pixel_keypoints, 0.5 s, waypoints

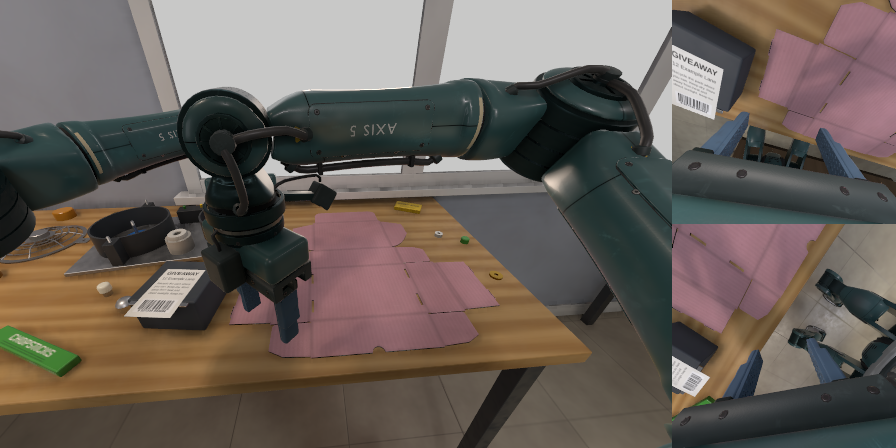R -81 108 301, 1 86 50, 78 31 -54, 60. L -153 34 455, 6 97 24, 98 -10 19, 90. Base. Head -12 30. Camera 1202, 0 -87 -50

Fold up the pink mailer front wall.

R415505503 L406427501 B531427453
